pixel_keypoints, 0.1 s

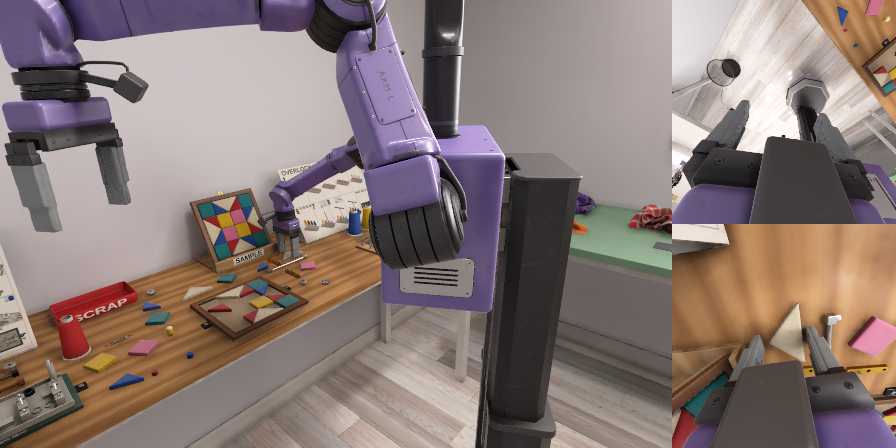R -168 96 1448, 5 94 33, 72 20 -67, 62. L -299 -21 487, 5 94 33, 26 -33 91, 94. Base. Camera 577, -5 -94 -33

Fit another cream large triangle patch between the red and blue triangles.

R449491500447536496457542505 L224317500 B500500500
